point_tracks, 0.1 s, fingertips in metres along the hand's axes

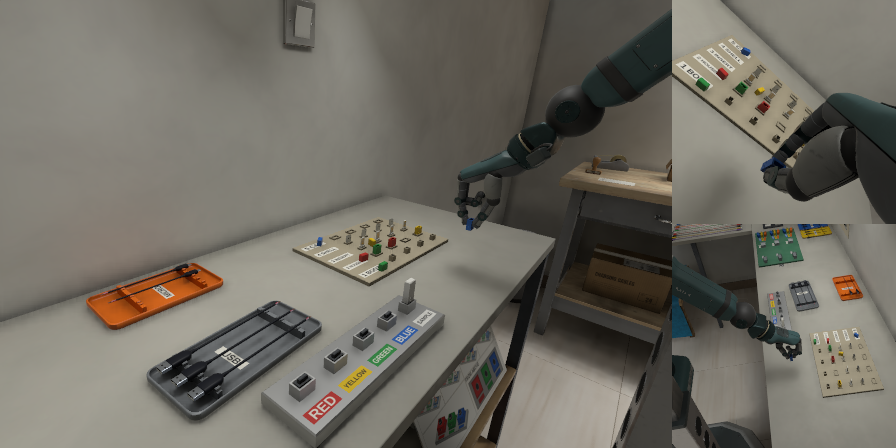R 253 -8 706, -7 93 36, -71 -30 64, 0, tips 15 37 124, 16 57 125, 7 44 71. Base. Camera 328, 5 -94 -35
0: (484.1, 154.7, 0.662)
1: (475.6, 220.2, 0.699)
2: (465.5, 217.1, 0.712)
3 thumb: (0.015, 0.037, 0.124)
4 index: (0.016, 0.057, 0.125)
5 middle: (0.007, 0.044, 0.071)
base: (0.000, 0.000, 0.000)

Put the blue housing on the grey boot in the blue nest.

0: (484.4, 154.5, 0.664)
1: (475.9, 219.9, 0.701)
2: (465.6, 216.7, 0.714)
3 thumb: (0.016, 0.042, 0.122)
4 index: (0.017, 0.051, 0.123)
5 middle: (0.007, 0.044, 0.069)
base: (0.007, 0.000, -0.002)
